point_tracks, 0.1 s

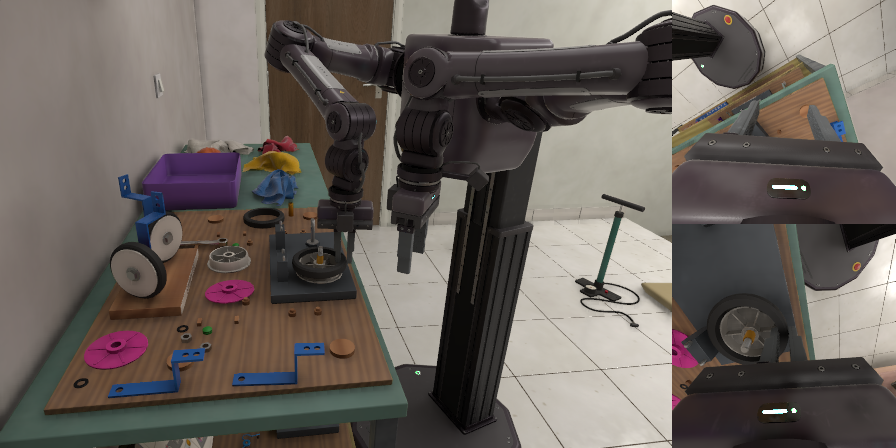R 16 69 970, -2 92 40, 100 3 -1, 13. L 125 52 757, -2 92 40, -43 35 -83, 70. Base. Camera 531, 2 -92 -40
0: (344.4, 202.6, 0.922)
1: (335.0, 255.3, 0.970)
2: (350.6, 255.7, 0.969)
10: (417.6, 185.4, 0.708)
11: (402.2, 265.9, 0.719)
12: (418.4, 243.6, 0.794)
base: (0.000, 0.000, 0.000)

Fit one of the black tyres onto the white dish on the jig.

0: (344.0, 203.5, 0.922)
1: (337.6, 256.1, 0.970)
2: (347.0, 256.4, 0.970)
10: (417.0, 185.4, 0.709)
11: (401.8, 265.9, 0.719)
12: (418.0, 243.6, 0.794)
